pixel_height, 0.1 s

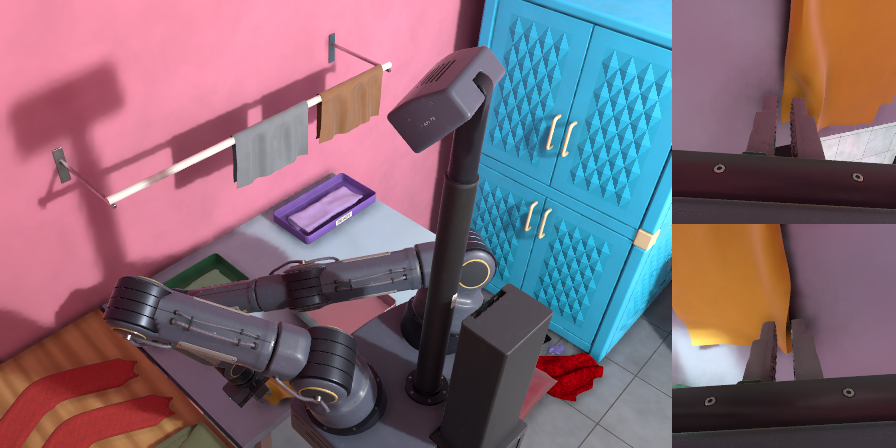R -276 1324 1074, 26 93 25, -67 36 -65, 12. L -146 1323 940, 26 93 25, 68 -36 64, 11. Base. Camera 1351, 1 65 76, 100 -2 0

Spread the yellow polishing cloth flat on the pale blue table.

R212346038493500508508 L260393039492500508509 B500500500
